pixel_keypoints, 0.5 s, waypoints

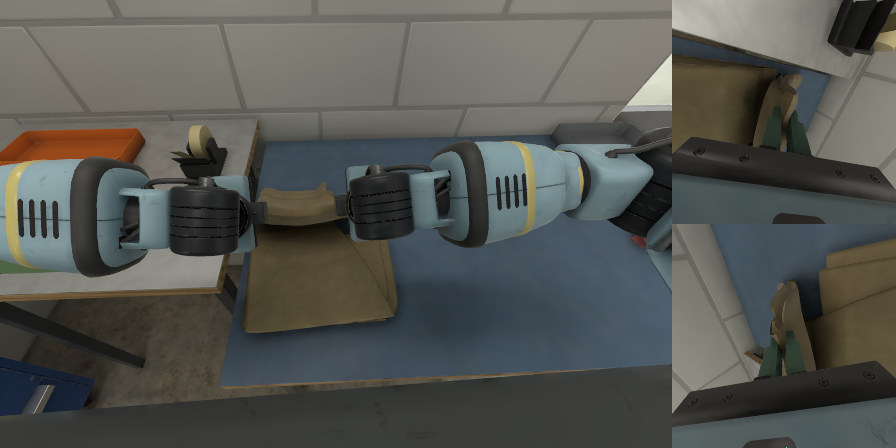R 35 -42 521, -9 -10 99, 8 99 11, 7. L -159 -24 507, -7 -9 99, -8 -99 -10, 9. Base. Head -4 52. Camera 1332, 0 -62 -79

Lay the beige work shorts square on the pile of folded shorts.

R539629484523565474524579482 L403651488418580477420597485 B500500500 E500499
